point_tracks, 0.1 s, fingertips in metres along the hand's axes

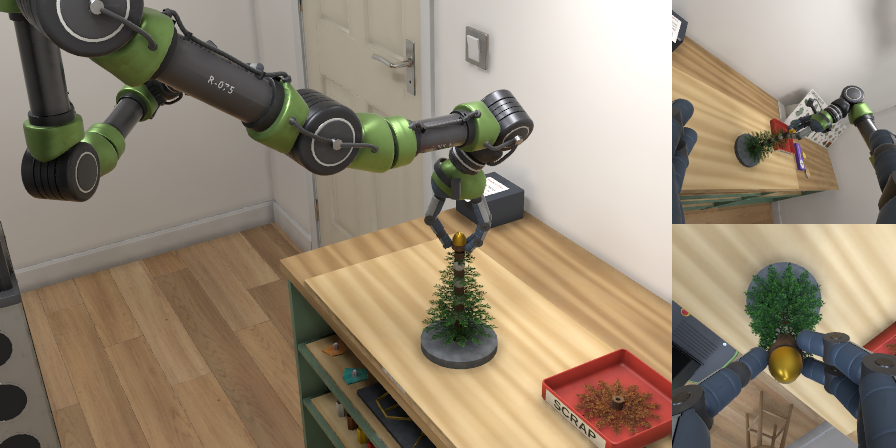R 212 28 1549, 7 88 47, 97 6 -24, 21, tips 0 -20 146, 12 18 147, -12 19 147. L -149 -256 1709, 98 21 -5, 3 -38 -92, 126, tips 0 75 145, 12 -74 147, -12 -74 147. Base. Camera 1005, -6 -88 -48
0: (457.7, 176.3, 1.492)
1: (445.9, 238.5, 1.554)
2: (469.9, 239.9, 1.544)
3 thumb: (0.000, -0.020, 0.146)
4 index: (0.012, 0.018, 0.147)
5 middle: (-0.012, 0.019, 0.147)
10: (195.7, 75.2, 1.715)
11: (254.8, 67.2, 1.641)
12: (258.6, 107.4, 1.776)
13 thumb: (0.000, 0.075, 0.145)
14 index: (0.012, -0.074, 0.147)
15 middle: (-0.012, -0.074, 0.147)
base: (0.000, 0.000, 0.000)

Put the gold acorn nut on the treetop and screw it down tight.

0: (457.5, 176.4, 1.492)
1: (447.2, 238.9, 1.552)
2: (468.2, 239.6, 1.545)
3 thumb: (0.000, -0.020, 0.145)
4 index: (0.012, 0.012, 0.147)
5 middle: (-0.012, 0.014, 0.147)
10: (195.6, 75.2, 1.715)
11: (254.7, 67.2, 1.641)
12: (258.4, 107.4, 1.776)
